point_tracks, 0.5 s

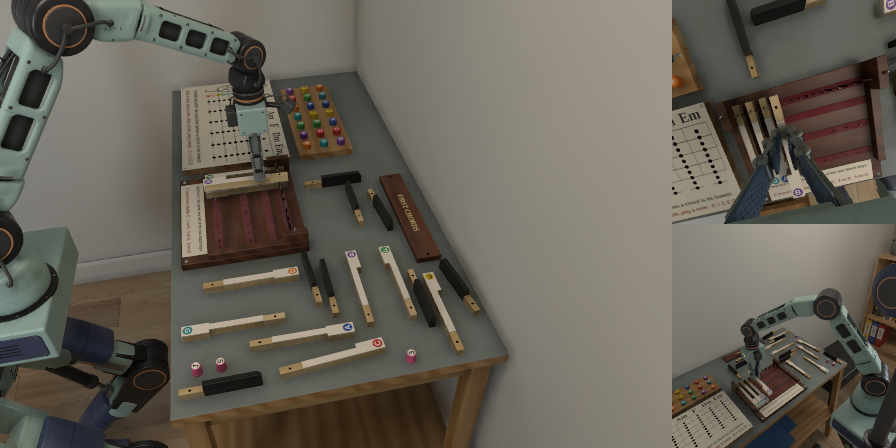R -175 -121 1275, 1 75 66, 21 65 -74, 11. Base. Camera 839, -1 -75 -66
0: (251.6, 123.4, 1.196)
1: (256.9, 165.6, 1.287)
2: (258.3, 173.6, 1.264)
base: (0.000, 0.000, 0.000)

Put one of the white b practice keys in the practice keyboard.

0: (252.5, 127.1, 1.201)
1: (257.9, 170.3, 1.287)
2: (258.9, 175.4, 1.273)
